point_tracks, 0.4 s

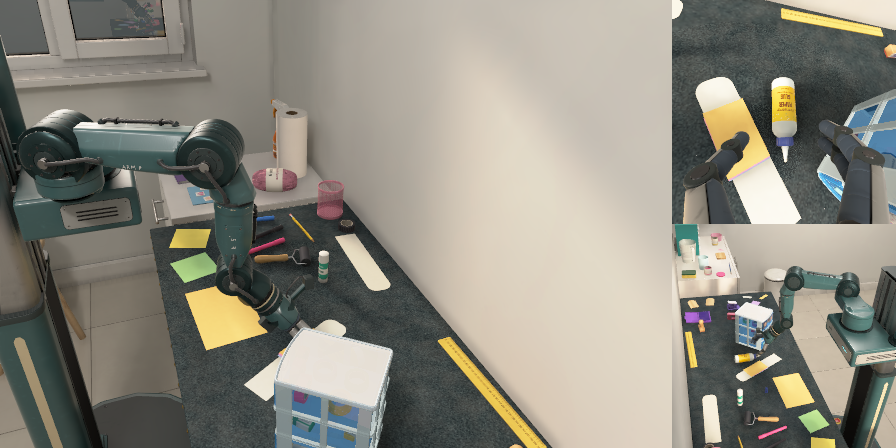R -46 230 1052, 60 63 49, 40 29 -87, 70, tips 0 -43 122, 10 41 123, -10 41 123. Camera 834, 4 -85 -52
0: (272.5, 304.1, 0.994)
1: (304.0, 327.1, 1.091)
2: (320.4, 348.4, 1.014)
3: (0.000, -0.043, 0.122)
4: (0.010, 0.041, 0.123)
5: (-0.010, 0.041, 0.123)

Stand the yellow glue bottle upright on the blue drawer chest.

0: (283.6, 314.4, 1.011)
1: (314.6, 337.3, 1.105)
2: (329.9, 357.1, 1.033)
3: (0.000, -0.039, 0.122)
4: (0.010, 0.038, 0.123)
5: (-0.010, 0.038, 0.123)
